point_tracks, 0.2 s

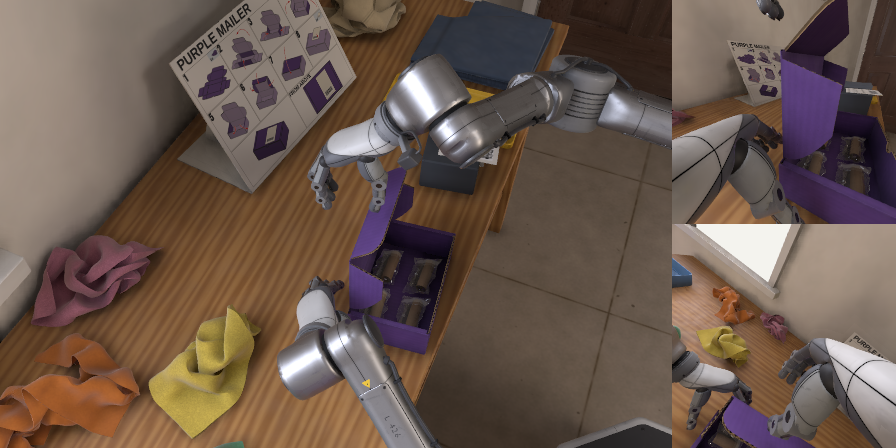R 22 -34 1059, 5 70 71, -95 -18 25, 54, tips 13 15 134, 25 86 136, 7 86 136, -11 87 132. L 25 154 1189, 48 25 84, 46 75 -48, 104, tips 9 10 133, 25 -111 135, 6 -113 135, -12 -113 132. Base. Camera 1832, -1 -64 -77
0: (346.7, 137.5, 0.974)
1: (373.8, 204.7, 1.050)
2: (326.3, 196.2, 1.069)
3: (0.013, 0.015, 0.134)
4: (0.025, 0.086, 0.136)
5: (0.007, 0.086, 0.136)
6: (-0.011, 0.087, 0.132)
10: (314.1, 303.7, 1.088)
11: (367.5, 345.2, 1.159)
12: (333.1, 285.6, 1.218)
13: (0.009, 0.010, 0.133)
14: (0.025, -0.111, 0.135)
15: (0.006, -0.113, 0.135)
16: (-0.012, -0.113, 0.132)
base: (0.000, 0.000, 0.000)

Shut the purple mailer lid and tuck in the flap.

0: (348.2, 140.6, 0.979)
1: (375.0, 207.2, 1.055)
2: (327.9, 198.7, 1.073)
3: (0.012, 0.016, 0.134)
10: (315.3, 303.8, 1.088)
11: (368.6, 345.3, 1.159)
12: (334.2, 285.6, 1.218)
13: (0.009, 0.009, 0.133)
14: (0.025, -0.112, 0.135)
15: (0.006, -0.112, 0.135)
